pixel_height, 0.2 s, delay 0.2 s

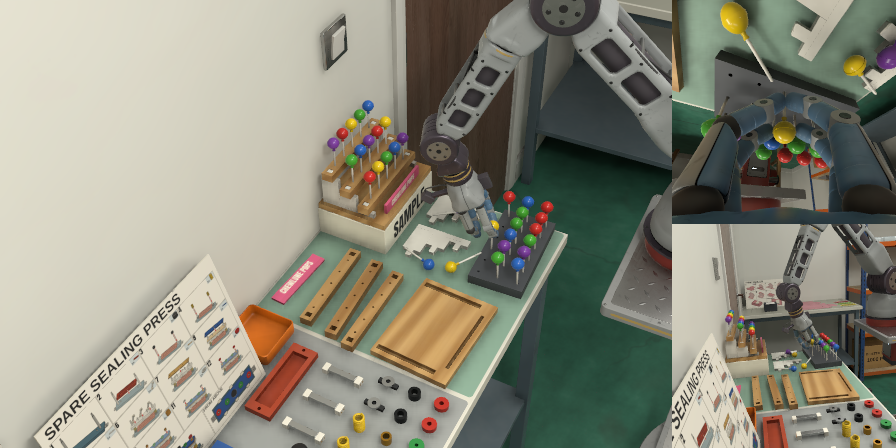R 226 1267 1336, 37 93 -3, 6 1 100, 0, tips 18 -4 146, 18 9 146, -18 19 147, -18 -19 147. Base. Camera 1350, -4 68 73, 100 7 0

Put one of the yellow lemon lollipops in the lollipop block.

R483229076500500500501t500503499i500497499m500496499r500504499
